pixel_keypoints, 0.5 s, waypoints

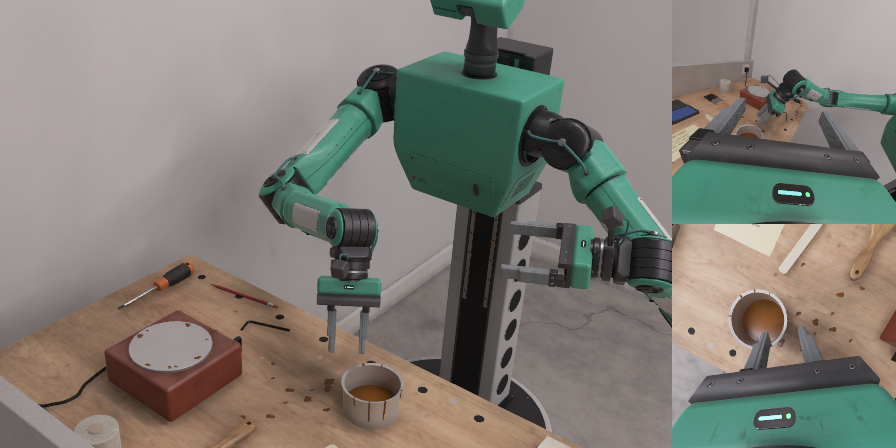R 19 216 1431, -4 100 3, -100 -4 4, 42. L 283 40 1293, -95 -10 29, 29 -55 78, 110. Camera 1854, 2 -88 -47

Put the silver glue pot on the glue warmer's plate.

R512618498522720498496718498 L752548500679502500669572500
